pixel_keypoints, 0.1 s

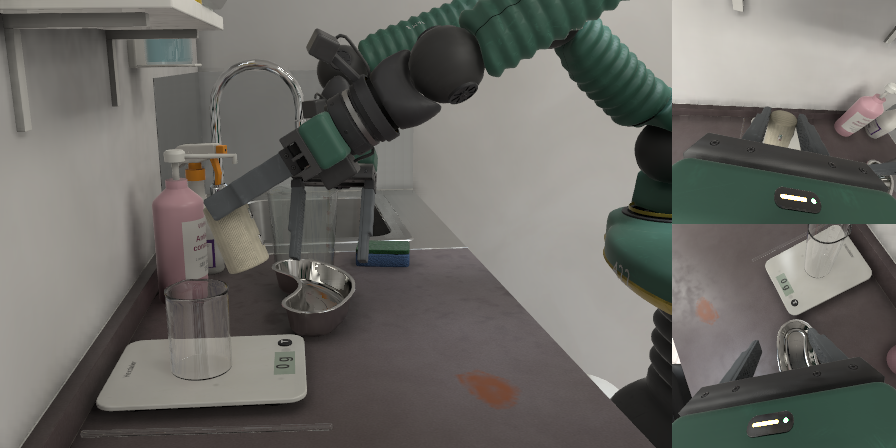R -9 37 899, -7 97 -22, -98 -3 18, 80. L -113 -26 710, -84 48 26, 16 -24 96, 45. Camera 359, -1 -97 -24

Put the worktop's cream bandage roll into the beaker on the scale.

R498412499 L484395514392460501377477511
